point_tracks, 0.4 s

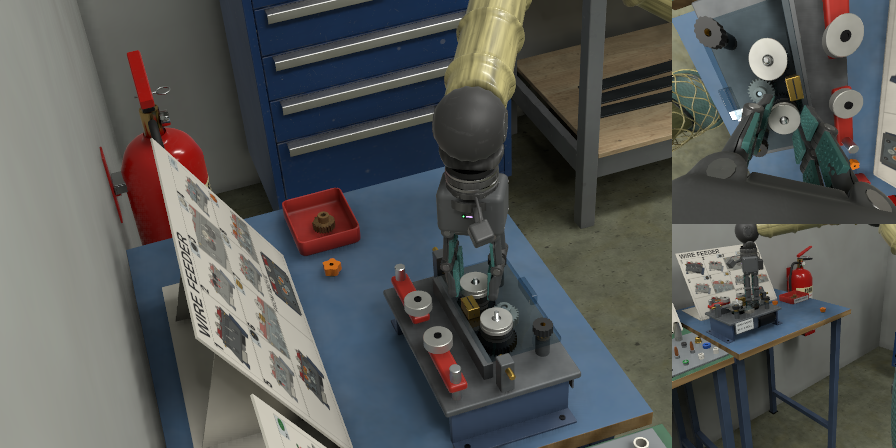R 179 66 1323, 11 79 61, -96 -8 27, 37. Camera 1009, -11 -79 -61
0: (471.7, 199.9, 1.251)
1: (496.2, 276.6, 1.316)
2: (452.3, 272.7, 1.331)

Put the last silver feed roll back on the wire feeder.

0: (471.7, 203.5, 1.254)
1: (491.0, 279.4, 1.321)
2: (457.2, 276.3, 1.333)
